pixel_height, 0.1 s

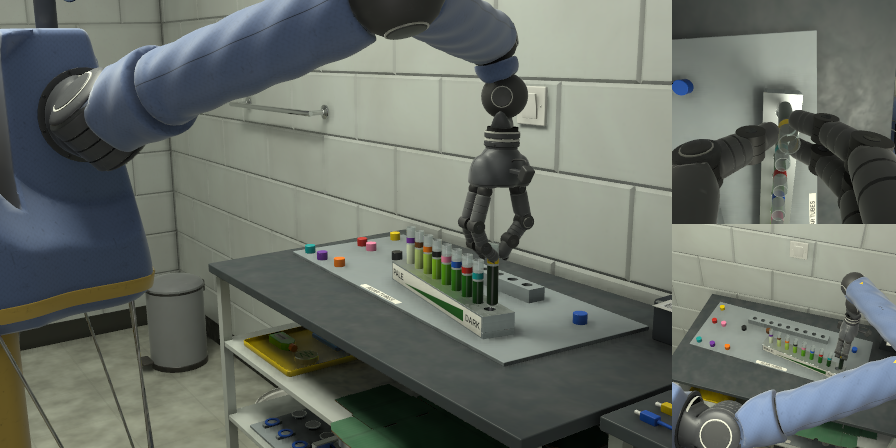R 270 359 1350, -4 100 -2, -94 -5 -34, 7, tips 0 -15 176, 15 14 178, -15 15 178. Camera 523, -1 22 97, 100 3 0

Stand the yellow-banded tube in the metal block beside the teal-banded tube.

R494248163500500500493t500507497i500494498m500493498
